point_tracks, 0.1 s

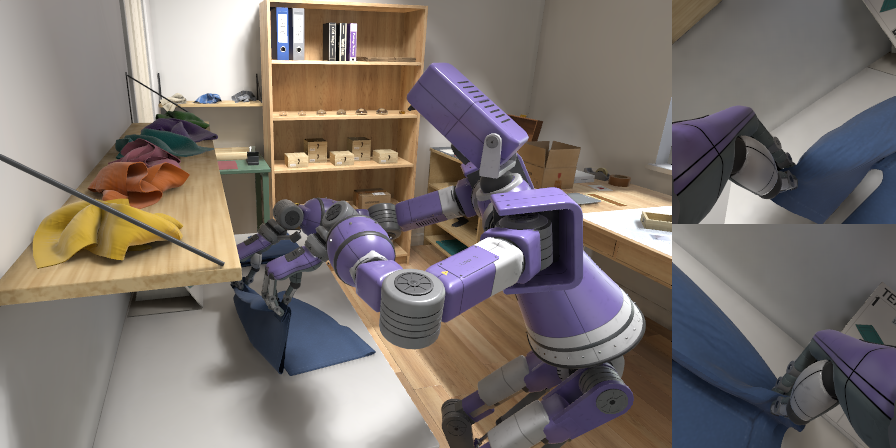R -249 159 1264, -18 95 25, -89 -4 -46, 1, tips 15 36 125, 22 51 126, 4 53 126, -13 48 122. L -120 168 999, -18 94 29, 94 8 33, 0, tips 16 -37 125, 22 -52 126, 6 -50 125, -12 -47 122. Base. Camera 1460, 2 -94 -33
0: (246.8, 240.6, 1.234)
1: (244.7, 283.2, 1.269)
2: (237.0, 283.4, 1.259)
3: (0.015, 0.036, 0.125)
4: (0.022, 0.051, 0.126)
5: (0.004, 0.053, 0.126)
6: (-0.013, 0.048, 0.122)
10: (286.1, 250.4, 0.964)
11: (282.2, 303.6, 1.002)
12: (272.8, 303.4, 0.995)
13: (0.016, -0.037, 0.125)
14: (0.022, -0.052, 0.126)
15: (0.006, -0.050, 0.125)
16: (-0.012, -0.047, 0.122)
base: (0.000, 0.000, 0.000)

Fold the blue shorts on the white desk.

0: (252.9, 240.7, 1.242)
1: (248.2, 283.2, 1.274)
2: (240.9, 283.0, 1.265)
3: (0.020, 0.073, 0.106)
4: (0.018, 0.029, 0.115)
5: (0.005, 0.040, 0.119)
6: (-0.012, 0.047, 0.122)
10: (299.5, 250.5, 0.977)
11: (293.2, 303.1, 1.013)
12: (284.0, 302.5, 1.007)
13: (0.020, -0.074, 0.106)
14: (0.018, -0.028, 0.115)
15: (0.005, -0.040, 0.120)
